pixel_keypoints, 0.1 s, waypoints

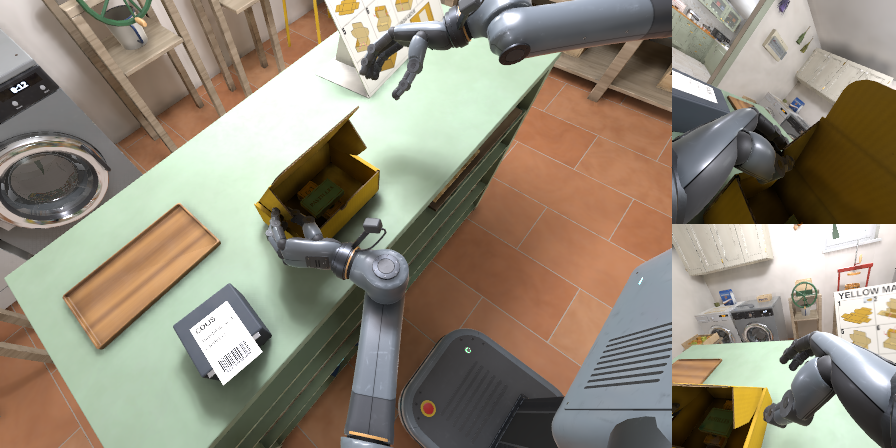R 90 -275 642, -52 74 43, -64 -67 39, 66, tips 17 5 123, 27 88 124, 6 88 124, -16 88 121. L -96 -17 631, -43 -67 61, 90 -35 25, 0, tips 18 -41 122, 25 -59 126, 6 -56 125, -13 -52 120. Base. Camera 646, -8 -48 -87

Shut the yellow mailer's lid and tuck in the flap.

R551171462543291470506266469t500500500i500500500m500500500r500500500 L472556513454485515446489517t502483493i499517494m500507497r500500500 B500500500
